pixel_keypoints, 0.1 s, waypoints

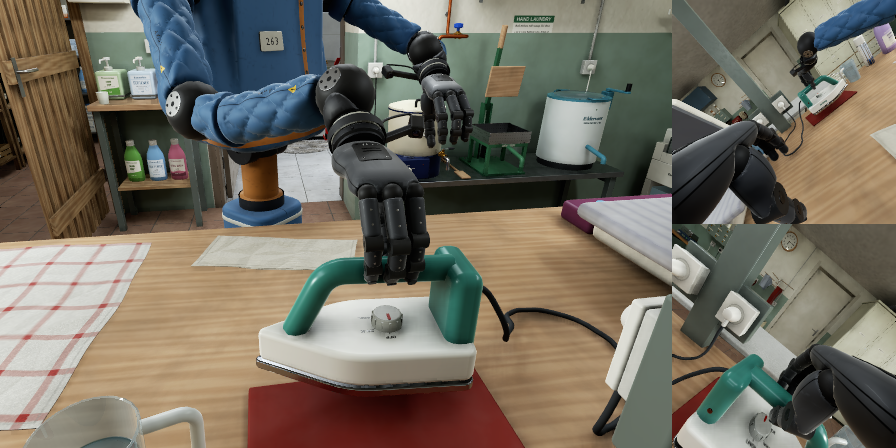R 62 43 445, 7 99 9, 20 8 -98, 22, tips 17 26 123, 25 65 124, 6 63 124, -14 61 121. L 202 -167 849, 5 99 10, -15 -9 98, 68, tips 17 -4 123, 27 -89 125, 6 -89 124, -16 -89 121. Camera 399, 0 -91 -42

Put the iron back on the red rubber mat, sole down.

R562391449565573434574581465t504534486i498481493m500492496r500495498 L600276501592374504611367497t500500500i500500500m500500500r500500500
